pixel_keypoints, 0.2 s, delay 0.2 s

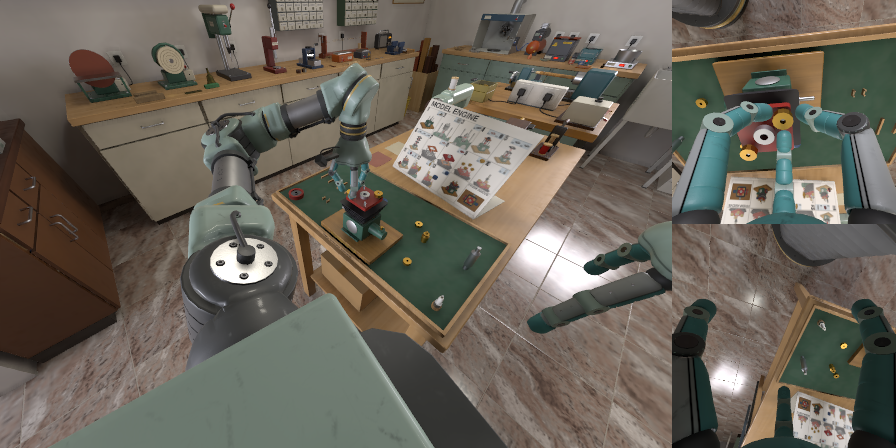R 309 108 248, 0 71 70, -52 -60 61, 142, tips 0 -82 147, 71 41 147, -71 41 147. L 39 -96 615, 0 71 71, -91 -28 29, 29, tips 0 23 147, 20 -11 146, -19 -11 147. Base. Head 59 45. Camera 545, 0 -71 -70

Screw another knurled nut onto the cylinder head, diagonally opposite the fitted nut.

R889544501 L515385499506451472520442526t500500500i500500500m500500500 B500500500
